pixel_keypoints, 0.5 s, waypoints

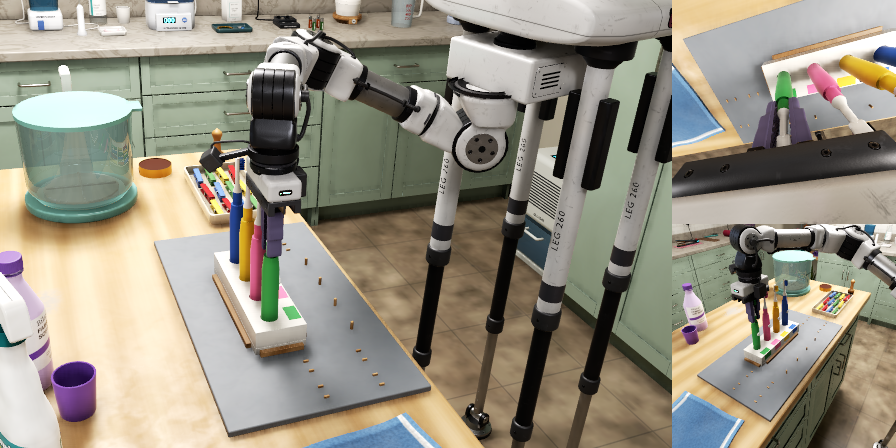R -93 30 1072, -6 89 45, -37 -44 82, 14. Camera 692, 6 -89 -45

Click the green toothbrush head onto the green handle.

R437411499438531504433522494
